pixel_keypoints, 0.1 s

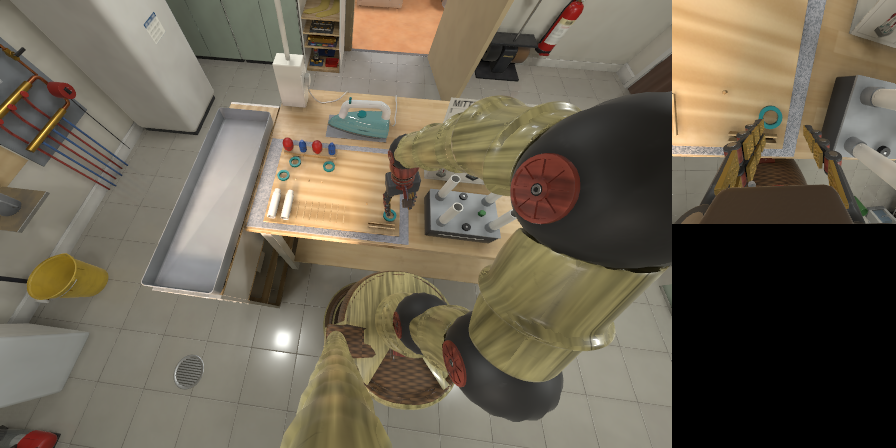R 221 -61 787, 19 41 90, 98 -15 -14, 63. Base. Camera 796, 0 -38 -92

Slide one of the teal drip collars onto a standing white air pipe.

R566447511547473509570474516
